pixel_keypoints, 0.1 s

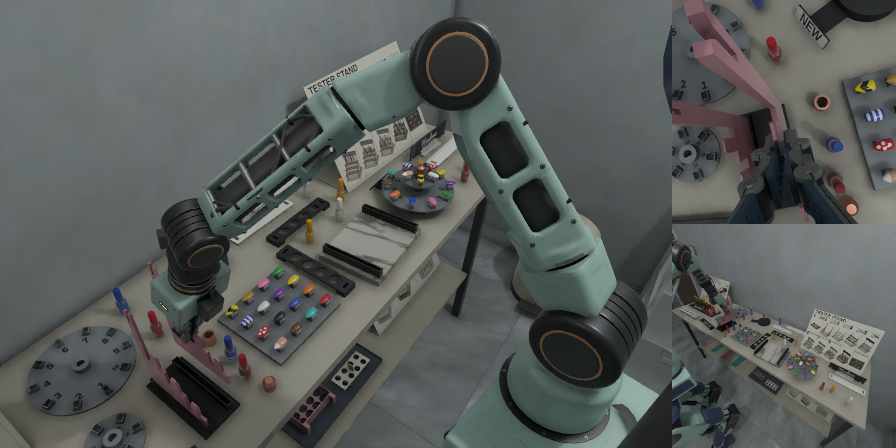R -247 175 803, -27 58 77, 60 -52 61, 4. Base. Camera 796, 0 -76 -65

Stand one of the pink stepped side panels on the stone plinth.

R373564511364625512373614508
